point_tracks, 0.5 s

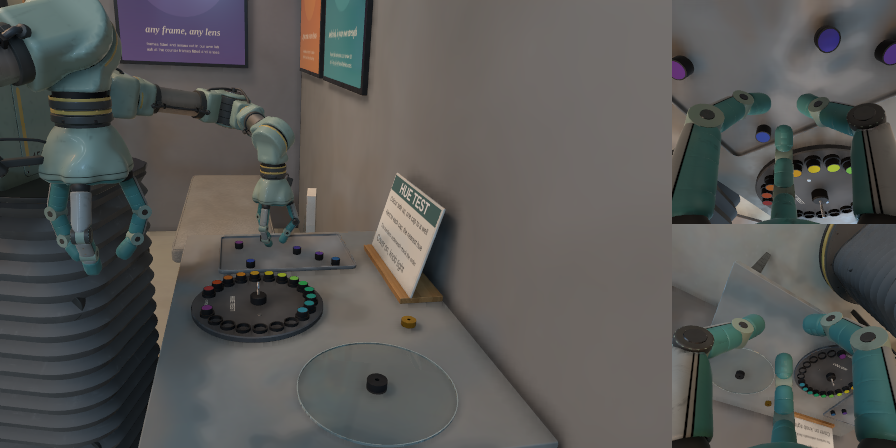R -277 33 588, -5 94 33, -21 -33 92, 39, tips 0 -28 147, 24 14 147, -24 14 147. L -150 33 1200, -4 94 32, 98 -3 21, 28, tips 0 22 146, 19 -11 146, -19 -11 146. Base. Camera 491, 5 -94 -33
0: (85.6, 149.5, 0.548)
1: (91.4, 261.9, 0.561)
2: (102.9, 242.1, 0.615)
3: (0.000, -0.028, 0.147)
4: (0.024, 0.014, 0.147)
5: (-0.024, 0.014, 0.147)
10: (272.2, 188.2, 1.161)
11: (282.1, 236.7, 1.205)
12: (261.9, 237.4, 1.195)
13: (0.000, 0.022, 0.146)
14: (0.019, -0.011, 0.146)
15: (-0.019, -0.011, 0.146)
base: (0.000, 0.000, 0.000)

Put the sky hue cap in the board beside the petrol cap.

0: (85.8, 149.3, 0.548)
1: (91.6, 261.6, 0.561)
2: (103.1, 241.8, 0.616)
10: (263.9, 179.1, 1.262)
11: (273.1, 224.1, 1.307)
12: (254.5, 224.6, 1.296)
13: (0.000, 0.021, 0.146)
15: (-0.018, -0.011, 0.146)
